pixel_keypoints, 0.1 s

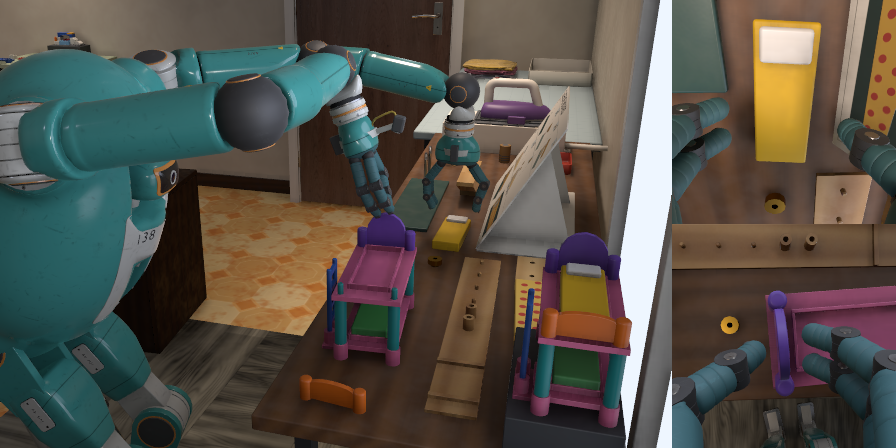R 79 -34 1187, 36 91 19, -25 29 -92, 24, tips 0 -21 146, 12 20 147, -12 20 146. L 247 -44 1502, 0 93 38, 94 13 -32, 74, tips 0 46 146, 12 -45 146, -12 -45 146. Base. Camera 599, -1 -93 -37

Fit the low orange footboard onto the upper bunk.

R514339480545434485540446481t500499500i500501500m500501500 L620384500640471499593463501t500500500i500500500m500500500 B500500500
